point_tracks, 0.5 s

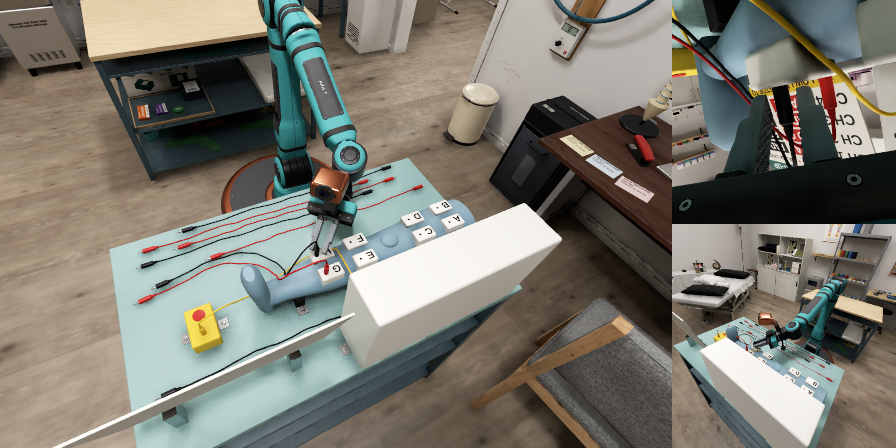R -39 54 821, -32 92 -21, 94 30 -15, 20. Base. Camera 1651, 7 -61 -79
0: (334.7, 199.4, 0.847)
1: (310.1, 243.5, 0.824)
2: (326.2, 248.8, 0.818)
base: (0.000, 0.000, 0.000)

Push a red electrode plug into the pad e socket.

0: (338.5, 185.4, 0.843)
1: (314.1, 229.7, 0.826)
2: (330.1, 234.9, 0.820)
